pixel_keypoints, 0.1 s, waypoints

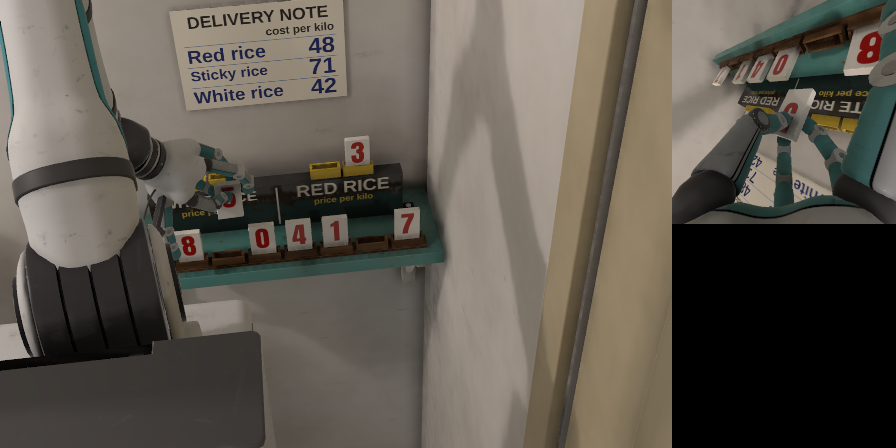R -168 -43 1305, 59 30 75, -33 -76 56, 18, tips 0 0 143, 111 -36 130, 15 20 149, -15 21 150, -37 -12 146. Camera 898, -5 -79 -62

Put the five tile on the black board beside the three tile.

R359391496417442499412425493t500504498i500500500m496492496r503493497l500499500
